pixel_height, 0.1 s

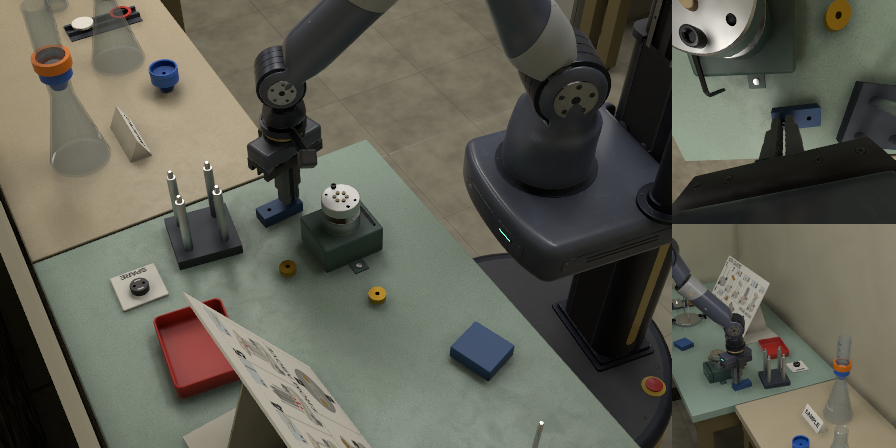R -94 971 1014, 0 100 -1, -73 -1 -69, 7. Base. Camera 1009, -1 72 70, 100 2 0

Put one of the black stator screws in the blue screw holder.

R288195032500500500494 B500500500
